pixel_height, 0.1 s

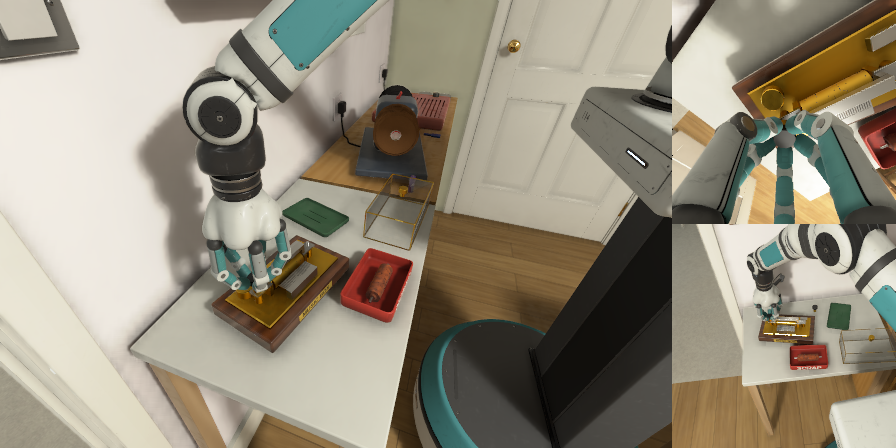R -120 349 345, 0 100 0, 90 0 -43, 19, tips 0 -16 147, 16 -6 147, 11 14 146, -10 15 147, -16 -5 146. Camera 443, 1 59 81, 100 -2 0

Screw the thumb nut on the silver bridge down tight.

R253274094500553500485t500512494i486505493m492489494r507488494l513503493
